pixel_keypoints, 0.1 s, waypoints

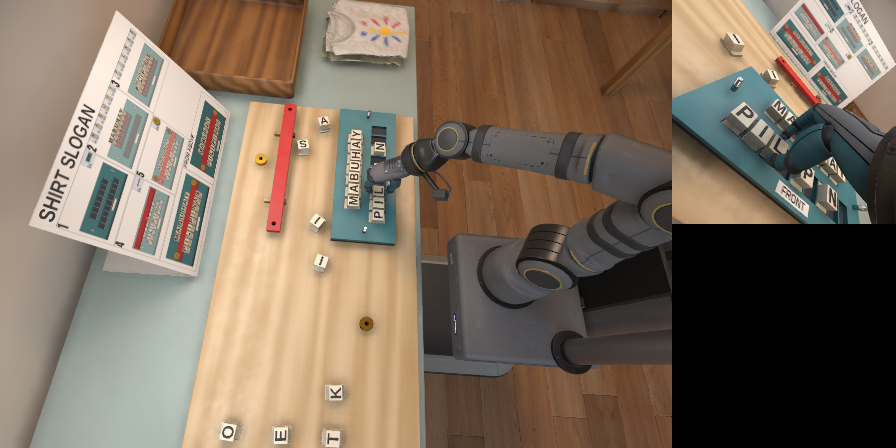R 93 -74 784, -7 37 93, -100 -9 -4, 11, tips 13 22 104, 13 54 106, 5 37 54. Base. Camera 739, 7 -37 -93

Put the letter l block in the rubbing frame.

R552407501545450501536449502t500503499i501497499m500500500 B500501500
